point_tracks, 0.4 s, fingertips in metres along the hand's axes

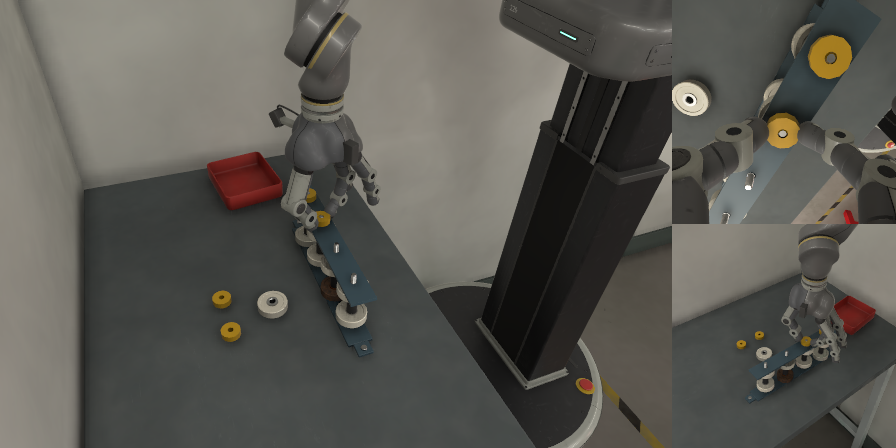R -23 -20 824, -2 77 64, 68 -45 57, 22, tips 0 -25 176, 30 95 177, 0 21 177, -30 94 176. Base. Camera 629, 2 -77 -63
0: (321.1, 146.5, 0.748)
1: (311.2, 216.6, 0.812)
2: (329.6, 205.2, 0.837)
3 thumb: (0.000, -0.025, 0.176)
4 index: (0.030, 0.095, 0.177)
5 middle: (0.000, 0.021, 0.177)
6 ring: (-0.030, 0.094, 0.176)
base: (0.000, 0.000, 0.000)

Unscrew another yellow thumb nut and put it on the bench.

0: (320.9, 145.1, 0.747)
1: (309.1, 216.1, 0.810)
2: (331.5, 203.1, 0.838)
3 thumb: (0.000, -0.030, 0.176)
4 index: (0.030, 0.094, 0.177)
5 middle: (0.000, 0.025, 0.177)
